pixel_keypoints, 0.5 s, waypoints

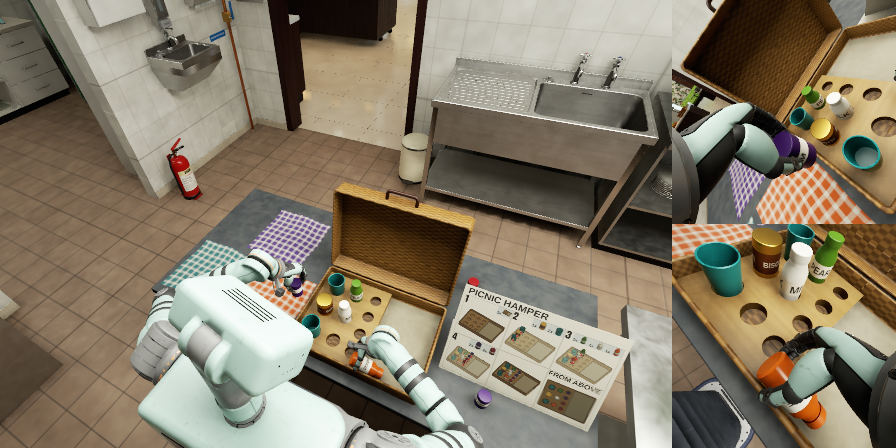R 65 426 1117, -38 83 40, 15 -37 92, 54, tips 13 6 105, 18 72 105, 3 73 105. L -124 192 1117, 4 71 70, -69 53 -50, 30, tips 11 -17 104, 16 -59 105, 4 -60 106. Base. Camera 1944, -5 -71 -70

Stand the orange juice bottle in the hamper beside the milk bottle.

R538658509517709506521690500t500500500i500499500m500499500 L455553500456595503464584497t504467488i500522492m501514495 B500500500
